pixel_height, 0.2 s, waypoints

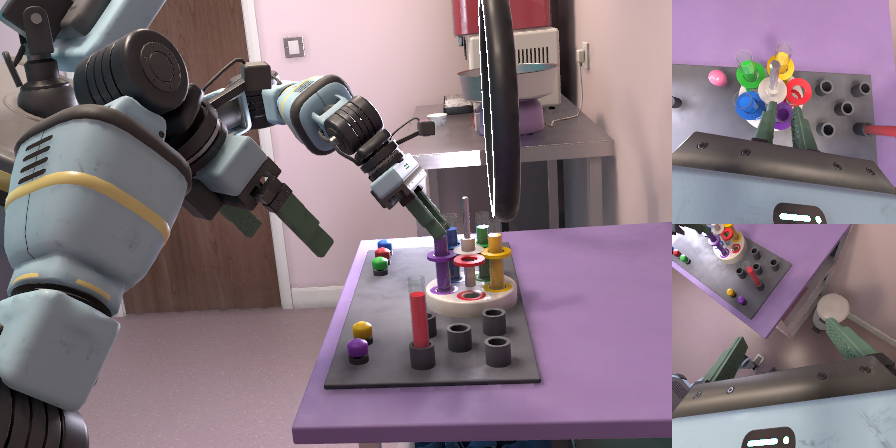R -76 204 740, 48 79 39, 63 0 -77, 110. L 125 345 1180, 56 81 -18, -32 1 -95, 21. Camera 482, -3 26 96, 99 11 0

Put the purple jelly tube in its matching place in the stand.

R280231278 L438228136500500500510
